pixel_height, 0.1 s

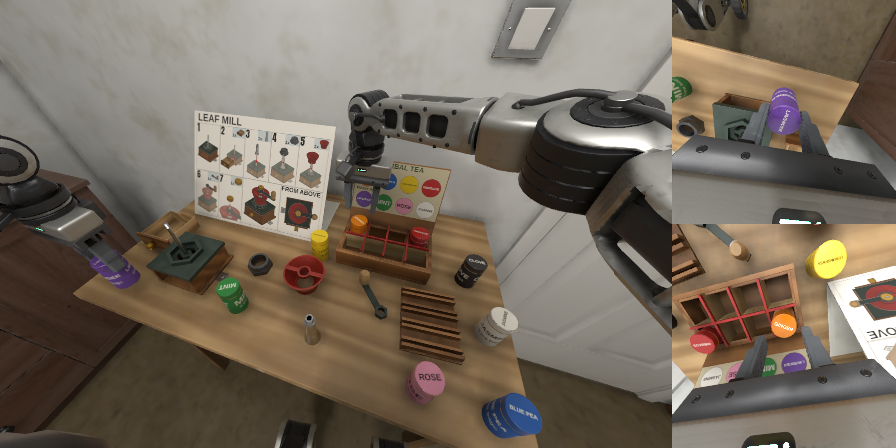R 59 332 422, 0 100 -1, -95 0 31, 48. L -433 339 262, 0 100 0, -95 0 31, 40. Base. Head 9 43. Camera 462, 0 68 73, 100 0 0

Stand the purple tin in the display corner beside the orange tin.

R360198150500500500500 L098253143500500500490 B500500500 E501500
